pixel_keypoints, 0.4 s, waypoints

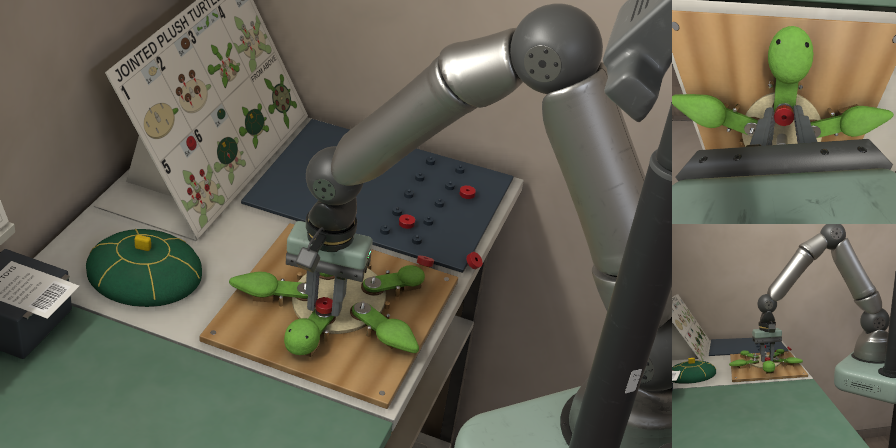R -16 114 1609, -7 79 60, -96 -22 18, 25. Base. Camera 1104, 6 -79 -61

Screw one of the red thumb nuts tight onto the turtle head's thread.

R493519500491623498486610502
